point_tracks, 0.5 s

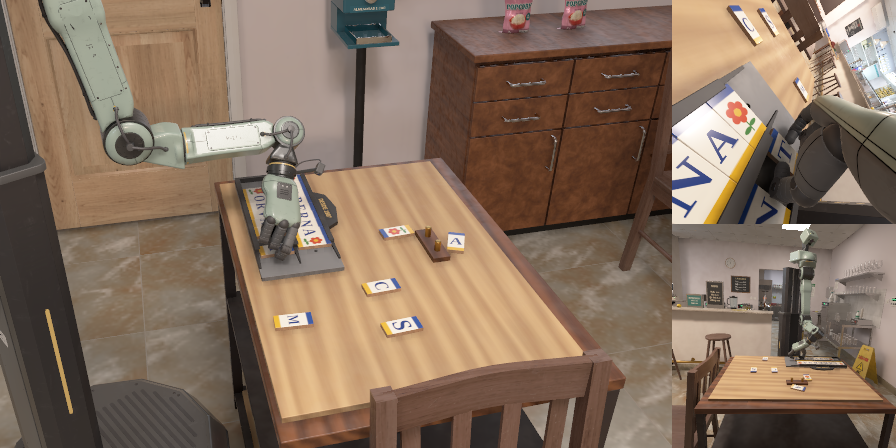R -137 62 1653, -33 86 39, 24 47 -85, 18, tips 20 31 129, 23 82 131, 8 54 77, -14 52 69. Base. Camera 944, 1 -85 -52
0: (289.1, 203.5, 1.607)
1: (271.1, 246.8, 1.669)
2: (274.0, 255.5, 1.637)
3: (0.020, 0.031, 0.129)
4: (0.023, 0.082, 0.131)
5: (0.008, 0.054, 0.077)
6: (-0.014, 0.052, 0.069)
base: (0.000, 0.000, 0.000)

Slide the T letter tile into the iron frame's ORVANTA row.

0: (288.4, 201.2, 1.616)
1: (271.0, 245.9, 1.672)
2: (272.8, 251.1, 1.653)
3: (0.022, 0.037, 0.127)
4: (0.024, 0.073, 0.128)
5: (0.008, 0.054, 0.076)
6: (-0.014, 0.052, 0.068)
